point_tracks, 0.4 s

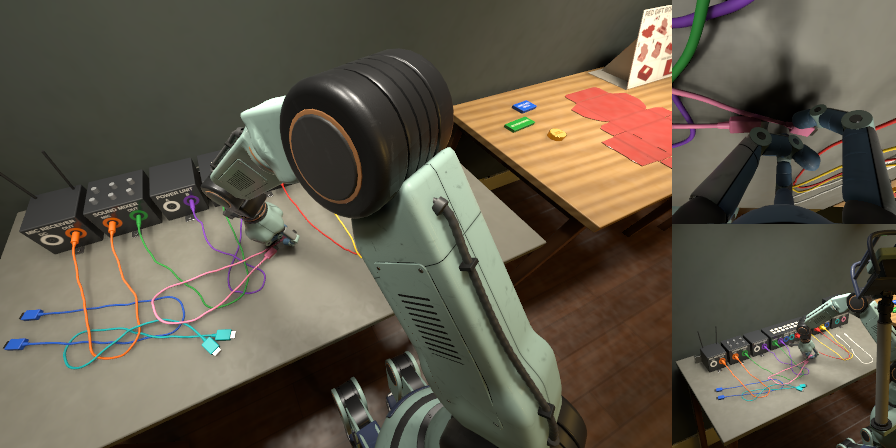R -145 45 702, 18 47 86, 72 -66 21, 29, tips 0 28 103, 16 10 133, -17 10 133. Base. Camera 589, 0 -61 -79
0: (260.0, 217.9, 0.599)
1: (272.2, 246.7, 0.697)
2: (286.5, 234.1, 0.707)
3: (0.000, 0.028, 0.103)
4: (0.016, 0.010, 0.133)
5: (-0.017, 0.010, 0.133)
base: (0.000, 0.000, 0.000)

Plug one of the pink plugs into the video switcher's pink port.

0: (260.7, 219.7, 0.603)
1: (272.9, 247.7, 0.702)
2: (286.5, 235.7, 0.712)
3: (0.000, 0.029, 0.103)
4: (0.011, 0.007, 0.134)
5: (-0.012, 0.007, 0.134)
